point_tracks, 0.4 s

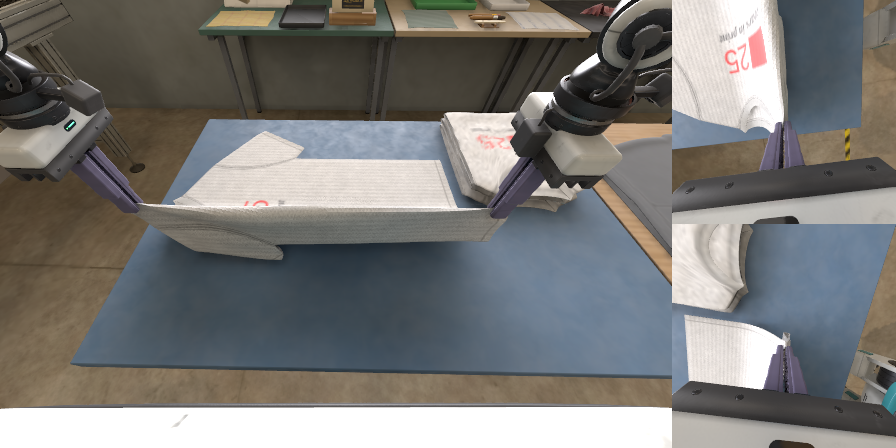R 275 -26 436, 0 57 82, -2 82 -57, 4. L -353 -36 444, -1 57 82, -2 82 -57, 4. Base. Head 0 53. Camera 484, 0 -60 -80
0: (545.6, 150.4, 0.338)
1: (496.0, 202.1, 0.443)
2: (500.8, 213.1, 0.430)
10: (70.7, 144.9, 0.346)
11: (125.5, 207.7, 0.437)
12: (132.1, 196.9, 0.451)
base: (0.000, 0.000, 0.000)
head: (-0.001, 0.921)

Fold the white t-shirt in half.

0: (542.0, 188.8, 0.345)
1: (493.9, 230.4, 0.450)
2: (497.8, 240.6, 0.439)
10: (76.3, 181.8, 0.353)
11: (130.0, 234.5, 0.446)
12: (135.5, 224.2, 0.458)
